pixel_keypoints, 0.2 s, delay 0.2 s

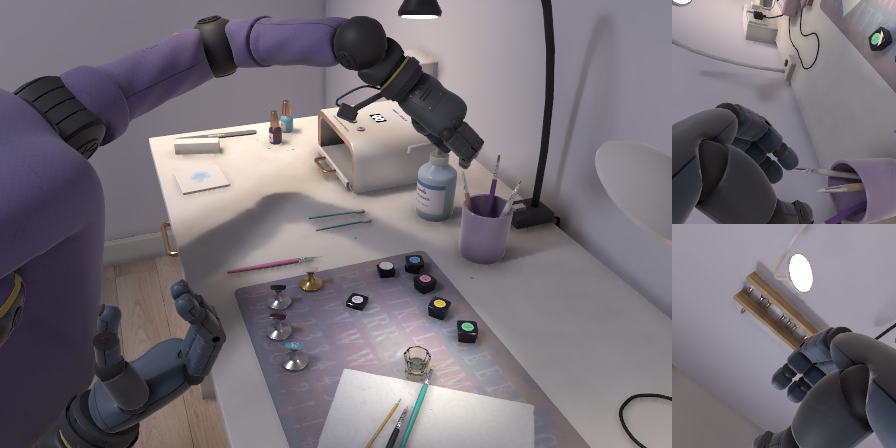R -142 67 482, 1 -85 -53, 92 -20 33, 38, tips 16 13 105, 26 67 106, 7 67 106. L 171 -104 903, 51 48 71, -60 -39 70, 28, tips 17 -18 105, 26 -62 107, 7 -62 107. Camera 576, 1 -85 -53

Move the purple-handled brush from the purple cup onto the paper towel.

Rt500500500i500501500m500500500 L605348528628393531658404531t500500500i500500500m500500500
